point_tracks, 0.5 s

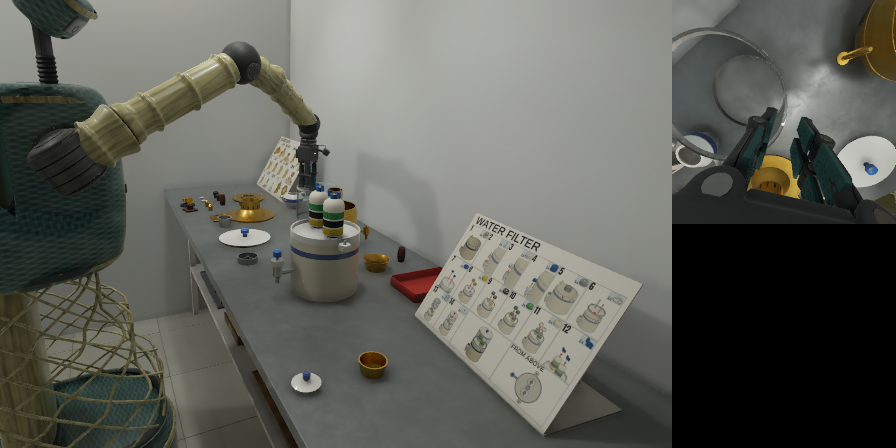R -114 -169 1756, -4 95 30, -42 26 -87, 30. Base. Camera 557, 4 -95 -31
0: (307.3, 151.2, 1.720)
1: (309.5, 180.0, 1.778)
2: (303.7, 182.2, 1.734)
base: (0.000, 0.000, 0.000)

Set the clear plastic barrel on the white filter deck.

0: (307.4, 152.1, 1.720)
1: (309.7, 180.8, 1.778)
2: (303.9, 183.0, 1.735)
